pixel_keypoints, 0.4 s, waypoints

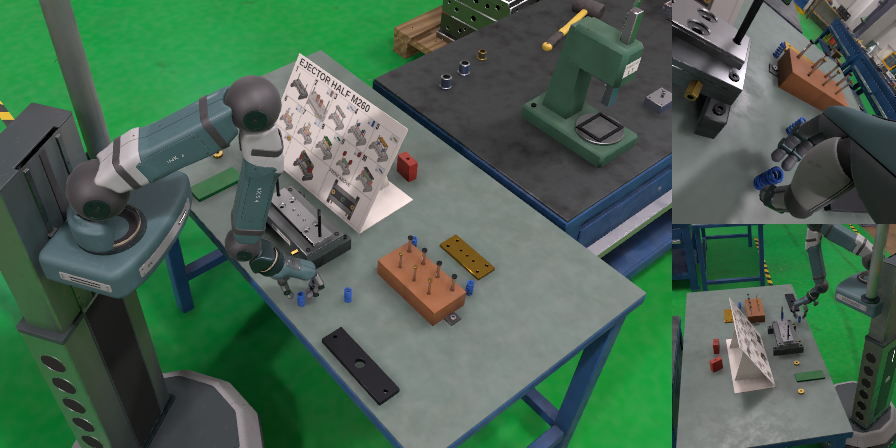R -83 159 1739, 0 69 72, 99 -12 11, 28, tips 15 26 124, 24 68 126, 6 68 125. Base. Camera 1411, -1 -69 -72

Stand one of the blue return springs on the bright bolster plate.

R461550500457602500469600499t500508501i500489500m500491500 B500500500
